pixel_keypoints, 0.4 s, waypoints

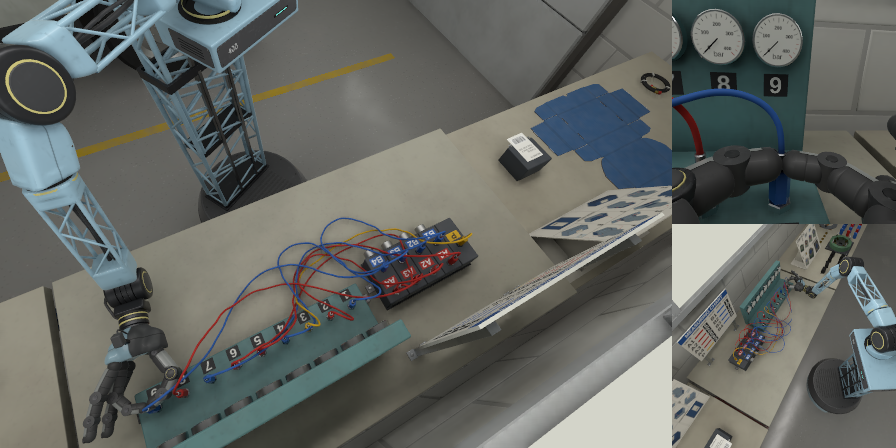R -398 389 684, 37 85 -37, -93 31 -21, 0, tips 0 -14 159, 30 94 177, 0 9 161, -30 94 177. Base. Camera 907, 6 -44 -89

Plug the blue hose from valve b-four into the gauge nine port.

R303689498317770499305778497t500497500i500500500m500502500r500499500 B500500500
